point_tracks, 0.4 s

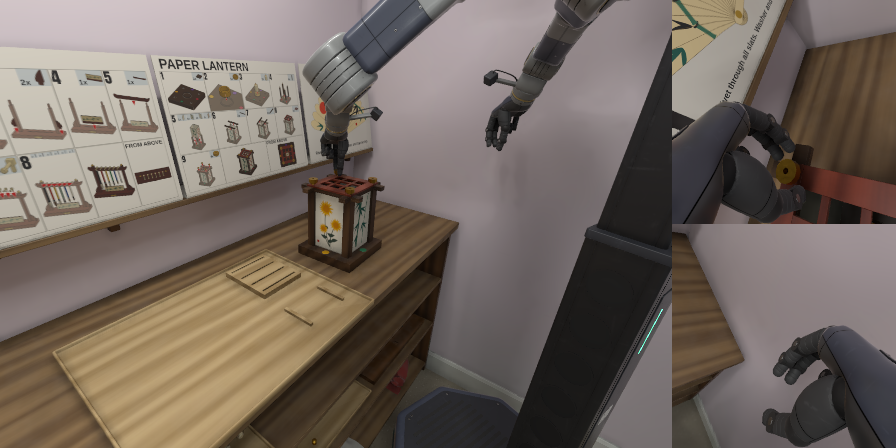R 452 -227 938, -3 91 42, 3 -42 91, 34, tips 15 23 125, 24 71 126, 6 71 125, -10 40 67, -21 39 60. L 10 -166 1002, -2 91 41, 8 41 -91, 34, tips 15 -22 125, 24 -71 126, 7 -71 125, -10 -40 64, -22 -40 56. Base. Camera 498, 3 -91 -41
0: (505.2, 97.5, 0.888)
1: (499.0, 144.7, 0.913)
2: (491.2, 141.0, 0.962)
3: (0.015, 0.023, 0.125)
4: (0.024, 0.071, 0.126)
5: (0.006, 0.071, 0.125)
6: (-0.010, 0.040, 0.067)
7: (-0.021, 0.039, 0.060)
10: (339.2, 127.0, 0.953)
11: (339.1, 170.4, 0.978)
12: (337.5, 165.7, 1.027)
13: (0.015, -0.022, 0.125)
14: (0.024, -0.071, 0.126)
15: (0.007, -0.071, 0.125)
16: (-0.010, -0.040, 0.064)
17: (-0.022, -0.040, 0.056)
base: (0.000, 0.000, 0.000)

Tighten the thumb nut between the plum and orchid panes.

0: (505.2, 97.5, 0.888)
1: (499.0, 144.8, 0.913)
2: (491.2, 141.0, 0.962)
6: (-0.010, 0.041, 0.066)
10: (339.0, 126.9, 0.954)
11: (344.5, 169.7, 0.986)
12: (331.3, 166.1, 1.020)
13: (0.015, -0.021, 0.125)
15: (0.006, -0.071, 0.125)
16: (-0.010, -0.040, 0.065)
17: (-0.022, -0.040, 0.058)
